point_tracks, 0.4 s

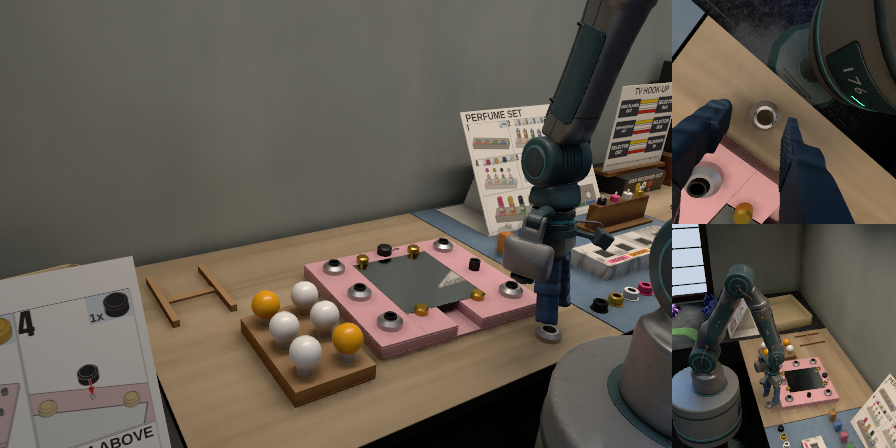R 339 146 869, 4 97 23, -59 21 -78, 56. Base. Camera 514, 4 -92 -39
0: (550.5, 241.6, 0.842)
1: (553.4, 306.1, 0.899)
2: (539.7, 322.2, 0.839)
base: (0.000, 0.000, 0.000)

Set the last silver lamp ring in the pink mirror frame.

0: (547.4, 262.2, 0.853)
1: (550.4, 324.7, 0.910)
2: (536.8, 341.9, 0.850)
